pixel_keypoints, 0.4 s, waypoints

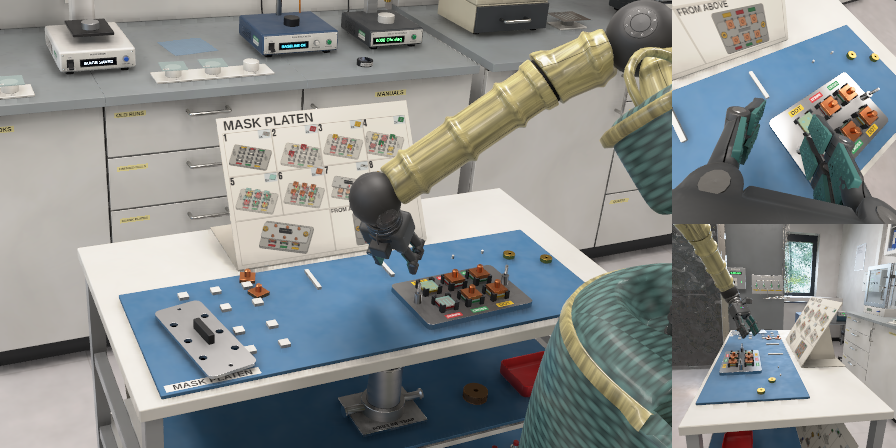R 115 55 1762, 22 42 88, 91 24 -34, 54. Camera 963, 6 -89 -46

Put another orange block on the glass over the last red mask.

R509510498482546491521547510
